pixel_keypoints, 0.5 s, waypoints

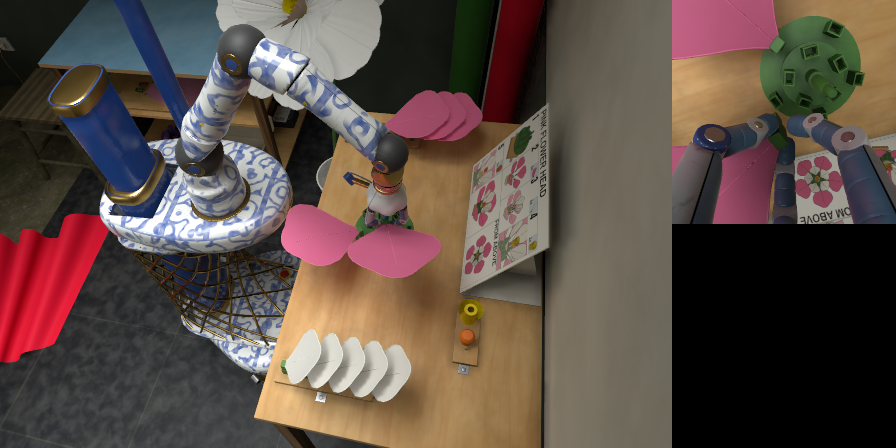R 115 -8 1177, 6 50 87, 84 -49 22, 12, tips 0 -14 147, 10 6 147, -13 9 148. Base. Camera 1933, -11 -56 -82

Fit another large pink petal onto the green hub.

R551476527546518525553512523t500510495i500500500m512487492 B500500500
